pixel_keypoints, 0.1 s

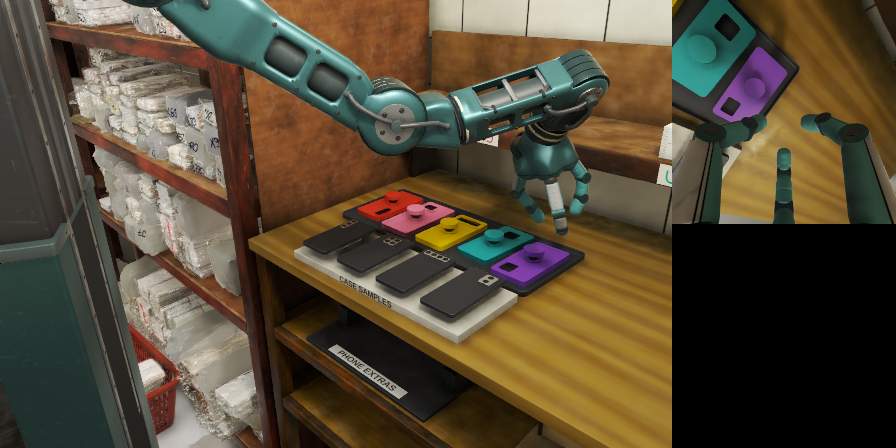R 362 -13 939, 37 81 46, 71 8 -70, 47, tips 0 -32 153, 27 16 153, -27 16 153. Base. Camera 529, -6 -90 -42

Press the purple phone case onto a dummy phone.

R685401541682488541722492539t500500500i501500500m499500500 B500500500
